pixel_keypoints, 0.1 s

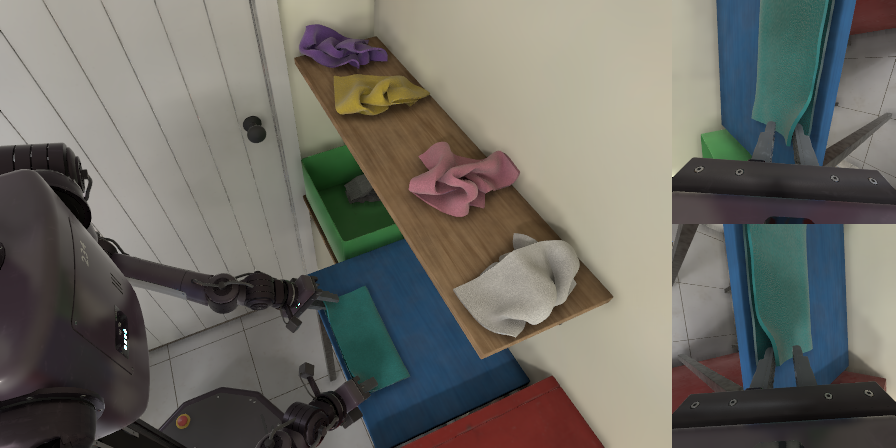R 69 359 947, 60 -3 80, 58 -67 -46, 21. L -16 195 1078, 75 22 62, -58 67 46, 21. Base. Camera 1800, -5 -61 -79

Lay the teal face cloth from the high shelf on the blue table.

R496773499522751501536735497 L453606500486623501497606498 B500500500
